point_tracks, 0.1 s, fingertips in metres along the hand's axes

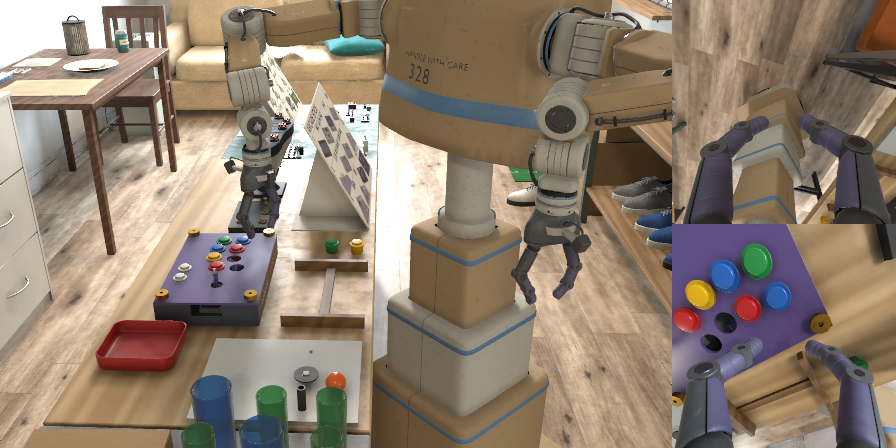R -162 6 1516, 1 91 42, 59 -35 73, 46, tips 0 -31 146, 0 31 147. L 335 110 1128, 2 91 42, -95 14 -27, 32, tips 0 24 146, 0 -24 147. Base. Camera 749, -2 -90 -43
0: (256.8, 173.8, 1.465)
1: (249.7, 231.3, 1.492)
2: (270.0, 220.5, 1.540)
3 thumb: (0.000, -0.031, 0.146)
4 index: (0.000, 0.031, 0.147)
10: (552.2, 224.0, 1.078)
11: (529.6, 294.5, 1.121)
12: (557.8, 289.0, 1.135)
13 thumb: (0.000, 0.024, 0.146)
14 index: (0.000, -0.024, 0.147)
base: (0.000, 0.000, 0.000)

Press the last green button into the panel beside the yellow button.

0: (275.2, 173.9, 1.483)
1: (270.6, 231.4, 1.507)
2: (285.8, 219.5, 1.561)
3 thumb: (0.000, -0.032, 0.146)
10: (552.0, 224.1, 1.078)
11: (529.4, 294.6, 1.121)
12: (557.8, 289.1, 1.135)
14 index: (0.000, -0.025, 0.146)
